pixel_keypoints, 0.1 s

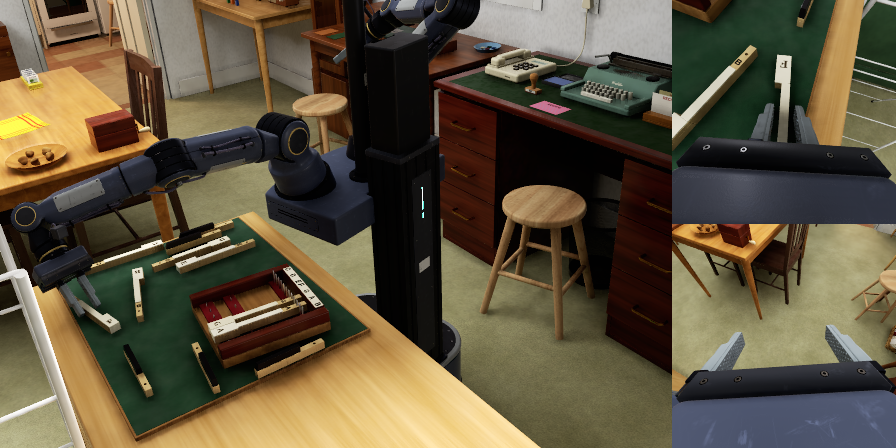R 34 -540 2217, -62 35 70, 48 -53 70, 110. L -518 172 1471, 58 81 -13, -69 40 -60, 26. Base. Camera 844, -9 -87 -48

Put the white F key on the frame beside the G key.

R535212500 L222552500247625505257617495 B500500500
